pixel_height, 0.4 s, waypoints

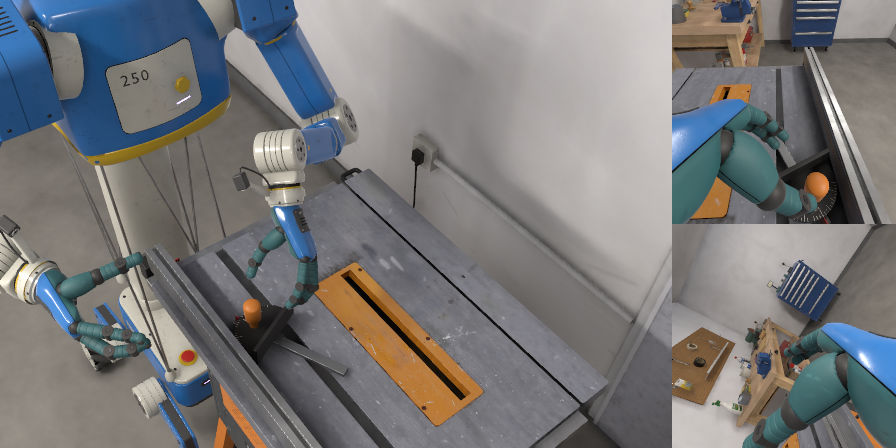R -258 817 606, 98 -12 14, 17 23 -96, 96, tips 15 -12 123, 21 106 124, 4 106 125. L -97 1007 776, -46 79 -41, -80 -17 58, 70, tips 15 -4 125, 21 -90 126, 4 -89 126. Camera 1119, 1 74 67, 100 -1 0

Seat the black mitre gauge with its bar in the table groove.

R135298302500500500500 L269287106495483509501t500500500i500500500m500500500
